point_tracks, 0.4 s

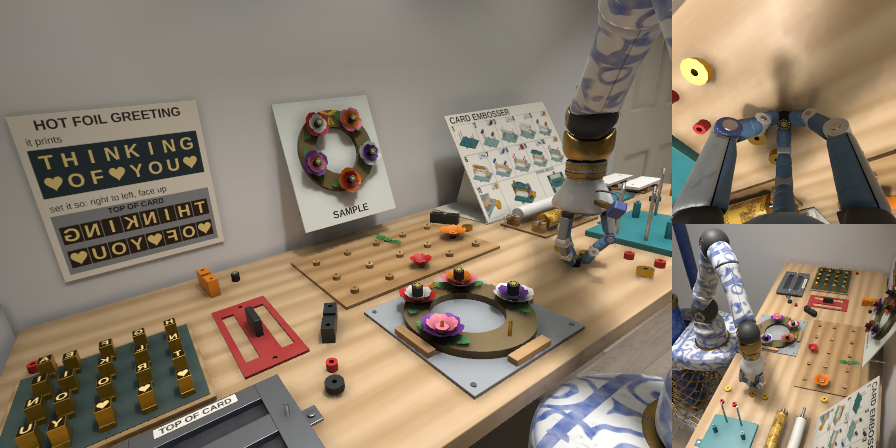R 447 58 703, 10 94 31, -85 -8 51, 13, tips 0 -15 146, 13 7 147, -11 6 147. Base. Camera 344, -9 -94 -32
0: (581.5, 191.9, 0.665)
1: (585.2, 255.5, 0.694)
2: (564.3, 253.3, 0.711)
3: (0.000, -0.015, 0.146)
4: (0.013, 0.007, 0.147)
5: (-0.011, 0.006, 0.147)
base: (0.000, 0.000, 0.000)

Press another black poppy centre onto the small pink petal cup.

0: (581.8, 181.7, 0.658)
1: (581.3, 246.0, 0.690)
2: (568.4, 244.8, 0.701)
3: (0.000, 0.000, 0.137)
4: (-0.007, -0.004, 0.134)
5: (0.008, -0.005, 0.133)
